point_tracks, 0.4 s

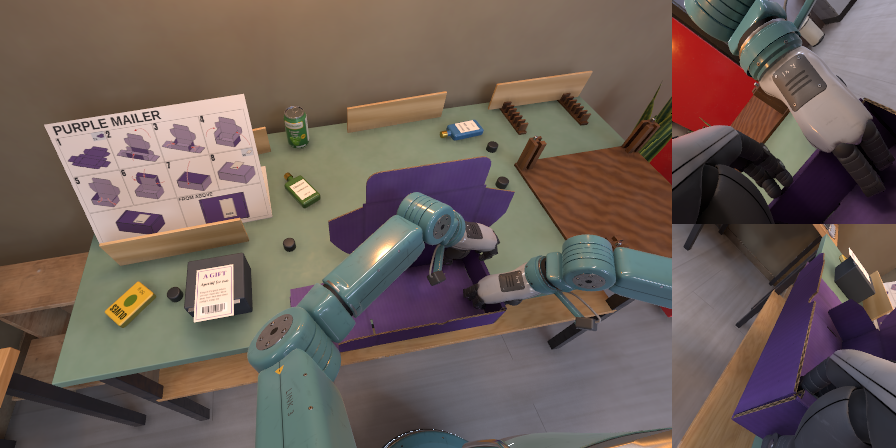R 317 164 728, 15 45 88, -99 2 15, 8, tips 15 39 123, 21 59 125, 4 64 124. L 264 68 717, 10 44 89, -98 21 1, 52, tips 15 -14 124, 21 -82 126, 4 -80 125. Base. Camera 1517, -4 -59 -81
0: (503.6, 285.0, 0.623)
1: (494.6, 302.1, 0.726)
2: (480.5, 302.0, 0.730)
3: (0.015, 0.039, 0.123)
4: (0.021, 0.059, 0.125)
5: (0.004, 0.064, 0.124)
10: (480.1, 231.6, 0.610)
11: (447.1, 260.1, 0.717)
12: (481.9, 252.7, 0.717)
13: (0.015, -0.014, 0.124)
14: (0.021, -0.082, 0.126)
15: (0.004, -0.080, 0.125)
base: (0.000, 0.000, 0.000)

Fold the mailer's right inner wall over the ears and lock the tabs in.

0: (503.5, 284.4, 0.623)
1: (492.6, 301.6, 0.727)
2: (482.4, 301.5, 0.730)
3: (0.016, 0.045, 0.121)
4: (0.021, 0.053, 0.123)
5: (0.004, 0.064, 0.123)
10: (476.4, 236.2, 0.623)
11: (443.0, 264.2, 0.728)
12: (475.6, 257.8, 0.730)
13: (0.015, -0.013, 0.124)
14: (0.021, -0.077, 0.126)
15: (0.004, -0.080, 0.127)
